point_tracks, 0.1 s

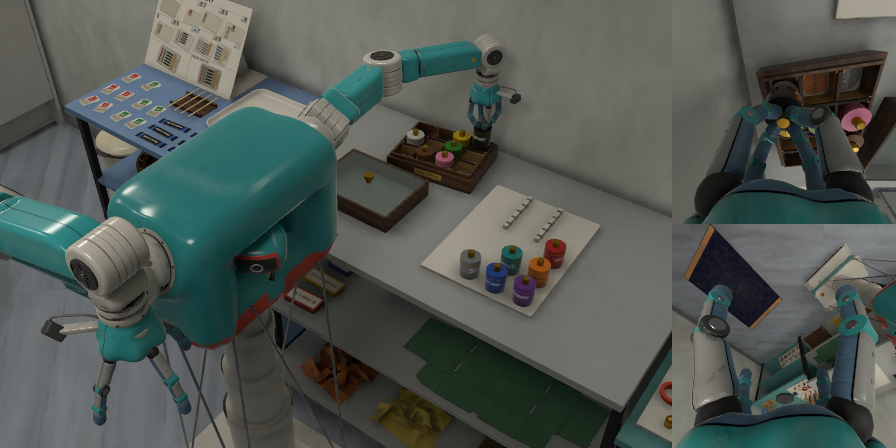R -246 198 1018, 3 76 65, 60 -53 59, 126, tips 0 -73 123, 72 0 123, 0 72 123, -72 0 123. L 395 -270 2125, 5 76 65, 10 64 -76, 10, tips 0 11 123, 12 0 123, 0 -12 123, -12 0 123. Base. Camera 2109, -3 -76 -65
0: (124.2, 313.2, 0.940)
1: (98.6, 415.8, 0.975)
2: (184.0, 342.1, 1.062)
3: (0.000, -0.073, 0.123)
4: (0.072, 0.000, 0.123)
5: (0.000, 0.072, 0.123)
6: (-0.072, 0.000, 0.123)
10: (485.5, 83.0, 2.048)
11: (483.6, 125.3, 2.114)
12: (480.8, 119.2, 2.137)
13: (0.000, 0.011, 0.123)
14: (0.012, 0.000, 0.123)
15: (0.000, -0.012, 0.123)
16: (-0.012, 0.000, 0.123)
base: (0.000, 0.000, 0.000)

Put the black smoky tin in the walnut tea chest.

0: (124.2, 313.2, 0.940)
1: (98.6, 415.8, 0.975)
2: (184.0, 342.2, 1.061)
10: (485.5, 83.4, 2.049)
11: (483.2, 124.6, 2.118)
12: (481.3, 120.6, 2.134)
13: (0.000, -0.004, 0.114)
14: (-0.009, -0.002, 0.110)
15: (-0.002, 0.008, 0.111)
16: (0.004, -0.002, 0.114)
